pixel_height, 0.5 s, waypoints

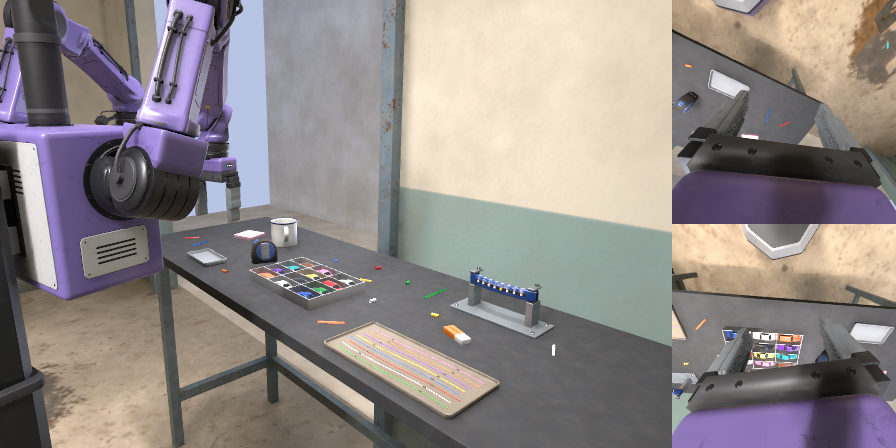R -264 229 1032, 0 100 0, -82 0 57, 94. L -574 171 1342, -1 100 -2, -83 0 56, 94. Base. Camera 434, 0 24 97, 100 0 0

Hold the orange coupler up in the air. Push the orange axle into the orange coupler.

R217212205 L171209164483453531500 B500500500
